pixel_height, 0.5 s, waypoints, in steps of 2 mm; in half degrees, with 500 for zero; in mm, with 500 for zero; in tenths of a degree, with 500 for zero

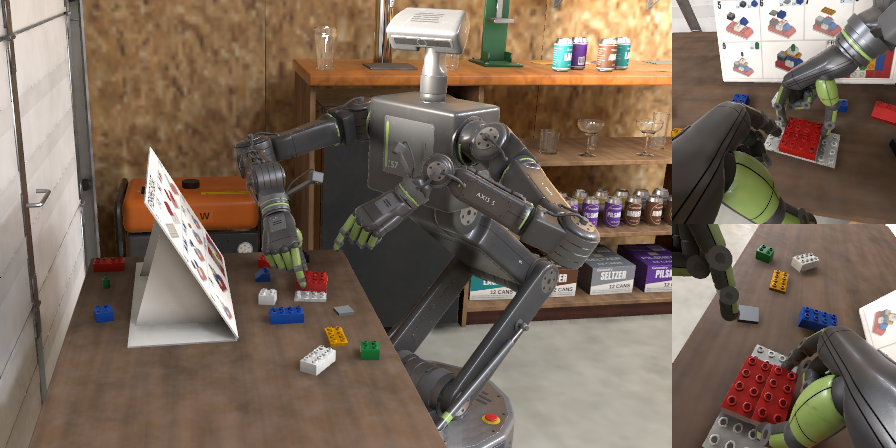R -55 611 1550, 34 94 -1, -1 0 -100, 40, tips 16 7 124, 16 80 125, 6 45 63, -10 43 56, -22 42 51. L 57 538 1563, -30 86 40, 81 0 59, 61, tips 15 5 124, 15 -99 125, 6 -44 74, -10 -40 66, -21 -39 60. Base. Camera 1382, 1 31 95, 100 -2 0

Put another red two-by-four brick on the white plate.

R305284375501501501484t503547488i505459486m500499500r500501500l501499501 L357241422499501500501i499500500m500500500r500500500l501500500 B500500500
